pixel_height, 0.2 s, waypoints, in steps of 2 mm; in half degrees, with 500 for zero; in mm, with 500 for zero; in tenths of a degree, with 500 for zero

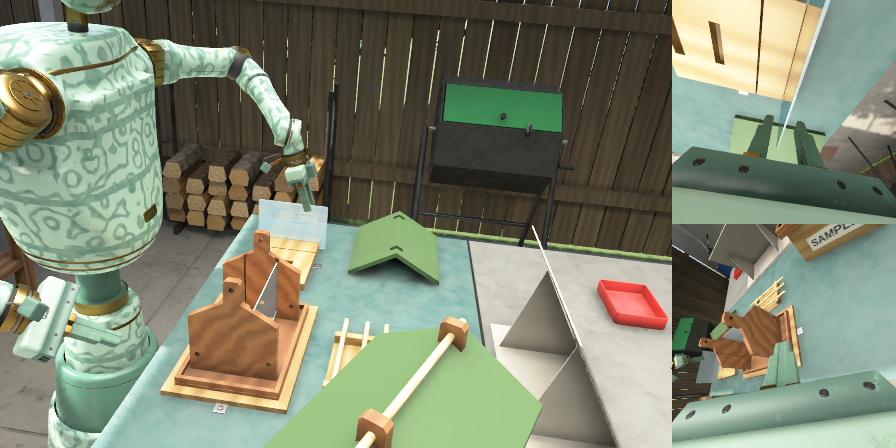R -312 553 701, 79 54 29, -5 54 -84, 0. L -36 622 1416, 31 95 -5, 14 1 99, 30. Base. Camera 1608, 3 43 90, 100 -6 0

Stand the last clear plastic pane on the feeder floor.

R110337527 L309207487500500500500 B500500500
